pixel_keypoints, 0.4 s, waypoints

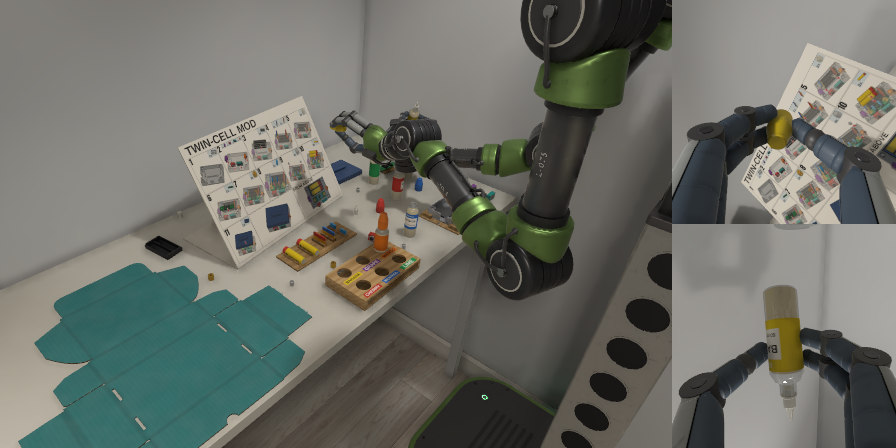R 234 -318 1448, -11 -60 79, -99 4 -11, 26, tips 0 -21 145, 12 22 146, -12 22 147. L 9 -229 1143, -75 -43 50, 16 61 77, 12, tips 0 13 144, 12 -15 146, -12 -16 146. Base. Camera 1545, 3 -82 -57

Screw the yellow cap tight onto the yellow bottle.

R586369500582341500571341501t500515495i500487496m500487496 L566332561524337556521336564t500484493i500516493m500516494 B500500500
